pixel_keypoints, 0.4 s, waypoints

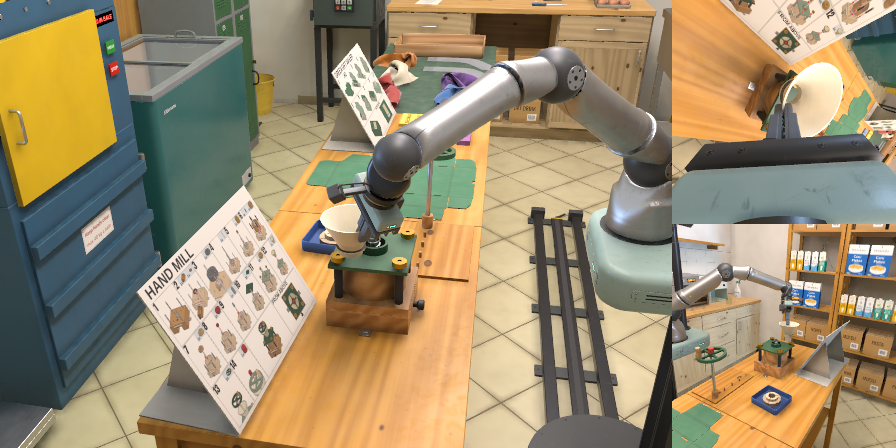R 50 18 1278, -21 55 81, -38 -81 46, 2. Base. Camera 851, -2 -89 -46

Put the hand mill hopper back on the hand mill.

R544421538539481540538471539
